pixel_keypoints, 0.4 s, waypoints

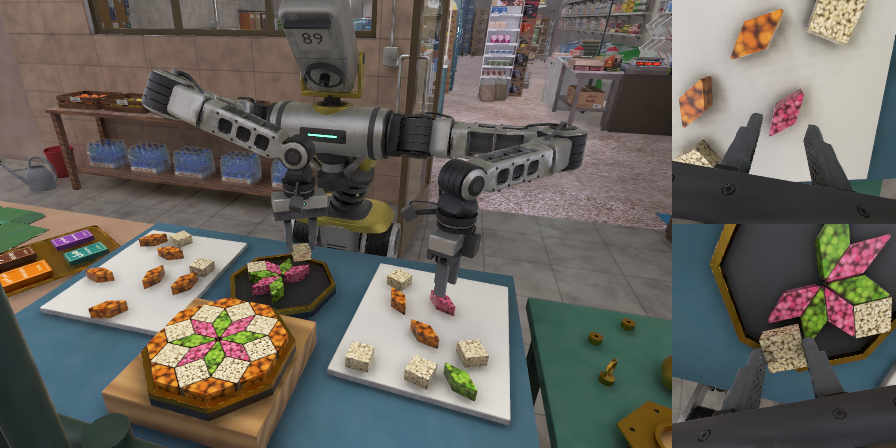R -77 45 904, -1 90 44, -97 11 -23, 38. L 208 113 779, -1 90 44, 59 -35 72, 43. Base. Camera 518, 0 -90 -44

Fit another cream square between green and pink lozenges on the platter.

R462457502475530501452533502 L617505502614578502601601502 B500500500
